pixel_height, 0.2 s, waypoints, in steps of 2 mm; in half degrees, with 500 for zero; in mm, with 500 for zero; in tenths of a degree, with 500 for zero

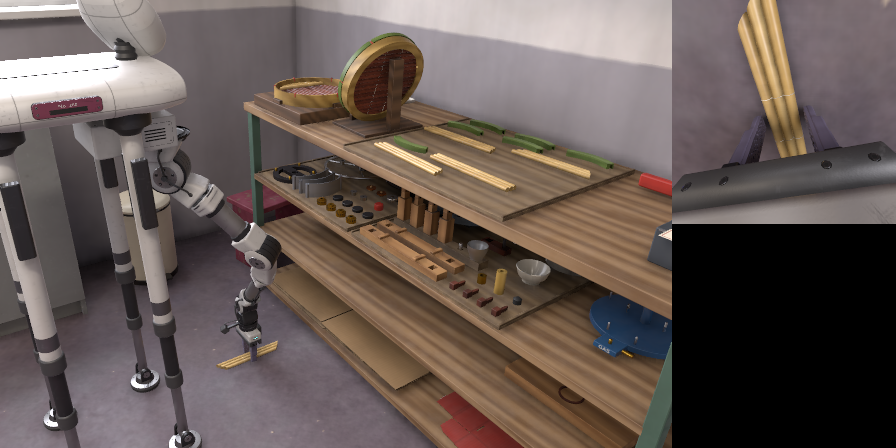R -294 1348 1657, 0 100 0, -57 0 82, 50. Base. Camera 1365, 1 44 90, 100 -2 0

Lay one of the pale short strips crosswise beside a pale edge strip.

R249353008500500500479
